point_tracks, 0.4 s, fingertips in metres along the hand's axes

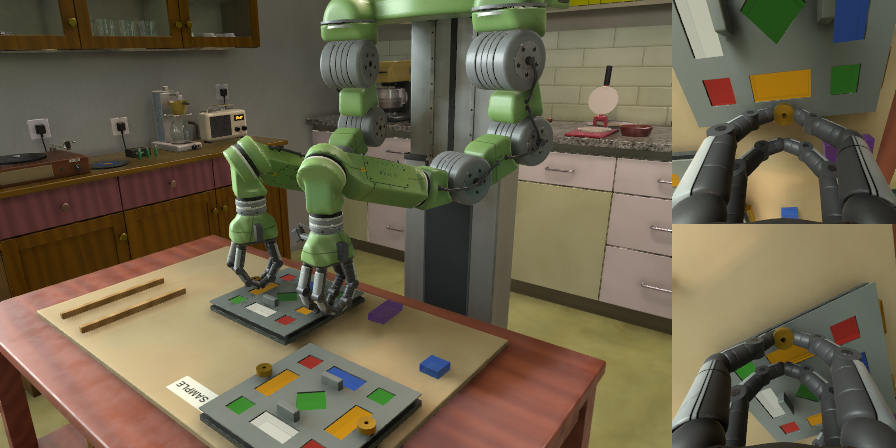R -162 118 1079, 3 95 30, 92 -15 37, 16, tips 19 -16 145, 18 16 146, -18 5 141, -18 -5 141. L -11 152 956, 3 95 30, 75 -22 62, 16, tips 19 16 145, 18 -16 146, -18 -5 141, -18 5 141. Base. Camera 480, -3 -95 -30
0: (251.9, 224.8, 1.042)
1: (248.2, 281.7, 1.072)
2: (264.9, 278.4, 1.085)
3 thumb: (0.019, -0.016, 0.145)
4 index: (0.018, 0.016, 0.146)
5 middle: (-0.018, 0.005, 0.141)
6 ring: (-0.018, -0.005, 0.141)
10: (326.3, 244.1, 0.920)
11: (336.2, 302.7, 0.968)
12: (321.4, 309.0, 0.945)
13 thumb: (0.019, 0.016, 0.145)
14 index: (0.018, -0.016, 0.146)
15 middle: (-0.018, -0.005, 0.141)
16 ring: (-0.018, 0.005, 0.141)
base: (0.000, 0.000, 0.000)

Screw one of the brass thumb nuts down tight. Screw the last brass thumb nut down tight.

0: (251.3, 224.1, 1.042)
1: (250.6, 280.2, 1.075)
2: (260.6, 278.9, 1.080)
3 thumb: (0.019, 0.016, 0.127)
4 index: (0.018, -0.028, 0.116)
5 middle: (-0.018, -0.025, 0.119)
6 ring: (-0.018, 0.026, 0.120)
10: (322.6, 244.1, 0.917)
11: (330.5, 305.3, 0.956)
12: (319.5, 306.8, 0.951)
13 thumb: (0.019, -0.016, 0.127)
14 index: (0.018, 0.027, 0.116)
15 middle: (-0.018, 0.026, 0.120)
16 ring: (-0.018, -0.026, 0.120)
